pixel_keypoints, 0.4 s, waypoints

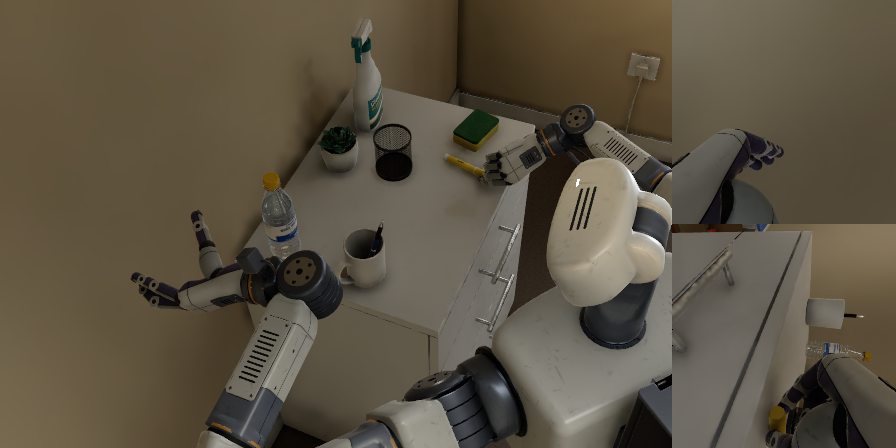R 324 -106 1808, -59 9 80, -61 60 -52, 5, tips 15 33 124, 16 61 126, 7 44 67, -10 41 60, -22 40 54. L -231 36 1167, -62 -59 51, 68 -74 -2, 96, tips 15 12 123, 21 -106 124, 4 -106 125, -13 -107 122, -28 -104 102. Base. Camera 1360, -9 -64 -76

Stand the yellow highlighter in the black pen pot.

R694393482652403482647410484t501506499i501495499m500500500r500501499l500500500 L381619500
